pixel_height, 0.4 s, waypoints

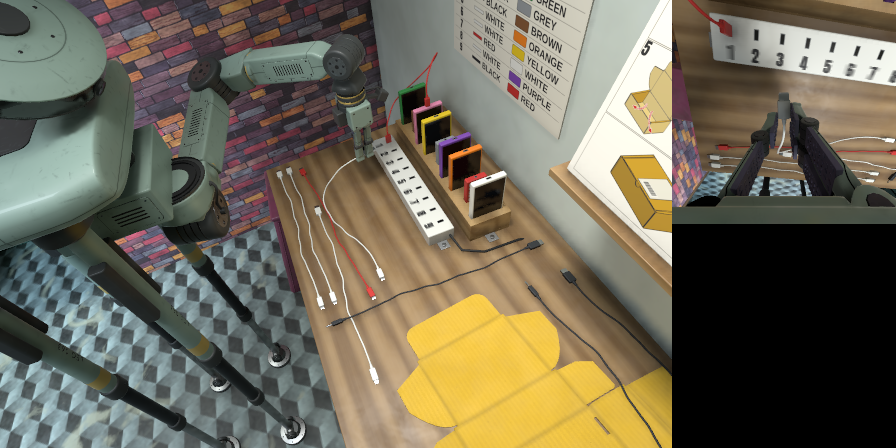R -75 673 802, -1 100 0, 41 0 -91, 15. Base. Camera 798, -16 75 64, 98 20 0

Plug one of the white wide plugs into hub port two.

R370173050500515499496 B500500500
